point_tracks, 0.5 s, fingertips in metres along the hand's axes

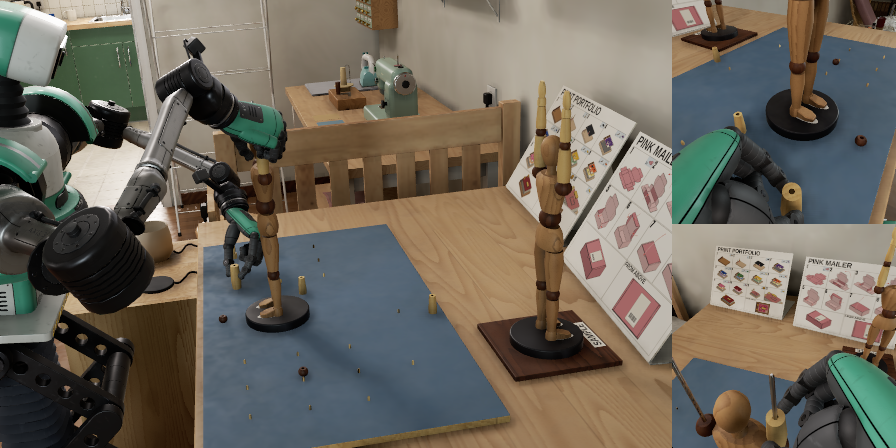R -123 -118 1262, -4 54 84, 98 -13 13, 14, tips 16 26 124, 15 68 125, 7 42 72, -10 40 64, -22 40 57. L -203 97 1546, -23 96 -16, -86 -13 49, 5, tips 15 -32 124, 16 -62 125, 6 -44 71, -10 -40 62, -21 -40 57. Base. Camera 679, -7 -93 -36
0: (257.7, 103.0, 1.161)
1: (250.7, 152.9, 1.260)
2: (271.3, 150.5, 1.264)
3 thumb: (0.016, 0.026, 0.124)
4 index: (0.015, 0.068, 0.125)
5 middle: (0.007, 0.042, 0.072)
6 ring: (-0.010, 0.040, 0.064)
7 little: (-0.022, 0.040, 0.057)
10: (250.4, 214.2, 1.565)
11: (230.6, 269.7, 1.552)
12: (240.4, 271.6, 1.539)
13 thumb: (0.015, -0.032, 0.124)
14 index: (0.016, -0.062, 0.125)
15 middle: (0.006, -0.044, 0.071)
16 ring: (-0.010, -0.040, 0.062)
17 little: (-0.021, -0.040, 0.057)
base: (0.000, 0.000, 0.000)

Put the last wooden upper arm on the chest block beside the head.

0: (258.3, 102.5, 1.145)
1: (250.8, 153.1, 1.244)
2: (272.5, 150.6, 1.248)
5 middle: (0.006, 0.043, 0.074)
6 ring: (-0.010, 0.040, 0.066)
7 little: (-0.021, 0.039, 0.059)
10: (249.2, 206.3, 1.559)
11: (230.8, 262.2, 1.544)
12: (238.7, 263.6, 1.535)
13 thumb: (0.016, -0.045, 0.120)
14 index: (0.018, -0.051, 0.122)
15 middle: (0.006, -0.044, 0.066)
16 ring: (-0.009, -0.041, 0.057)
17 little: (-0.021, -0.041, 0.053)
